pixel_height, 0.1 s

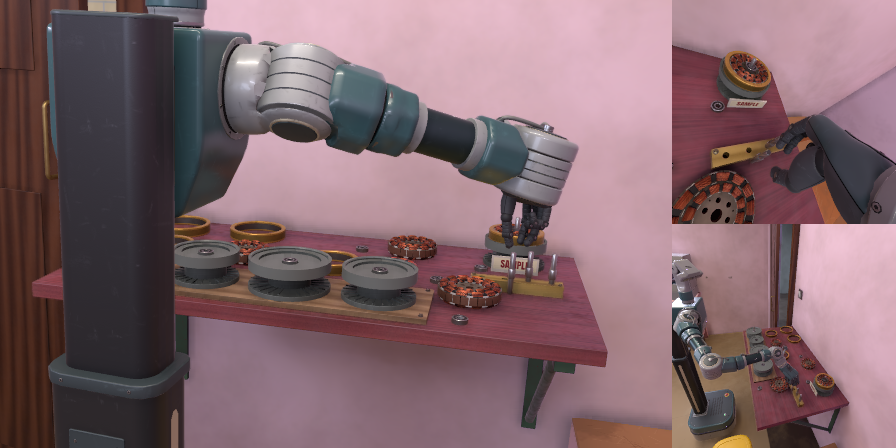R 372 360 1395, -1 100 0, 81 1 58, 27, tips 15 26 125, 24 68 126, 7 68 125, -10 40 66, -21 39 60. Base. Camera 478, 1 24 97, 100 -4 0

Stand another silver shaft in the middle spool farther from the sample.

R538238118501492500500t500500500i500501500m500500500l500500499 B500500500
